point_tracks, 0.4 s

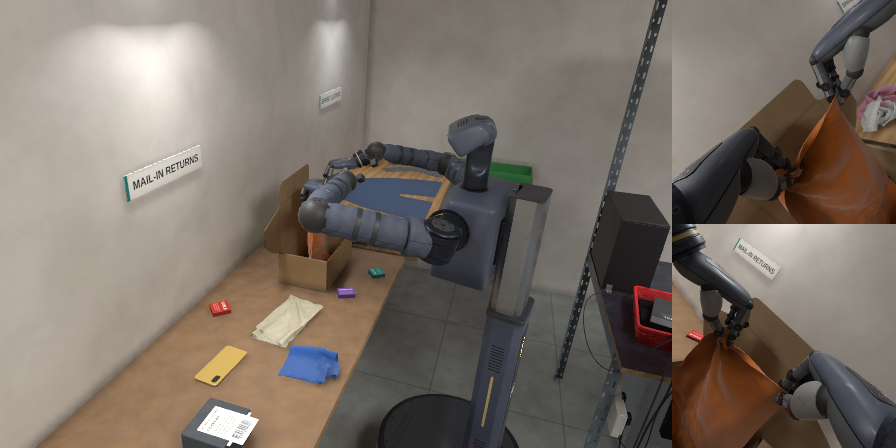R -26 -147 1861, -46 83 31, -88 -37 -30, 0, tips 15 46 123, 22 53 126, 2 47 126, -12 47 122, -28 49 109. L -85 -76 1739, -33 69 65, 61 68 -41, 0, tips 13 -38 125, 21 -50 125, 4 -49 126, -13 -47 122, -28 -49 109. Base. Camera 1742, 3 -91 -41
0: (342.8, 157.2, 1.824)
1: (330.6, 185.7, 1.864)
2: (326.0, 183.6, 1.858)
3: (0.015, 0.046, 0.123)
4: (0.022, 0.053, 0.126)
5: (0.002, 0.047, 0.126)
6: (-0.012, 0.047, 0.122)
7: (-0.028, 0.049, 0.109)
10: (321.6, 176.7, 1.661)
11: (312.9, 203.7, 1.734)
12: (309.6, 200.0, 1.743)
13: (0.013, -0.038, 0.125)
14: (0.021, -0.050, 0.125)
15: (0.004, -0.049, 0.126)
16: (-0.013, -0.047, 0.122)
17: (-0.028, -0.049, 0.109)
base: (0.000, 0.000, 0.000)

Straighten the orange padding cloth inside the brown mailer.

0: (343.0, 157.1, 1.825)
1: (330.8, 185.5, 1.865)
2: (326.1, 183.4, 1.859)
3: (0.019, 0.074, 0.108)
4: (0.019, 0.032, 0.117)
5: (0.005, 0.038, 0.121)
7: (-0.027, 0.050, 0.109)
10: (321.4, 176.9, 1.661)
11: (312.7, 203.9, 1.735)
12: (309.4, 200.2, 1.743)
13: (0.019, -0.071, 0.109)
14: (0.019, -0.031, 0.117)
15: (0.005, -0.040, 0.121)
16: (-0.012, -0.047, 0.121)
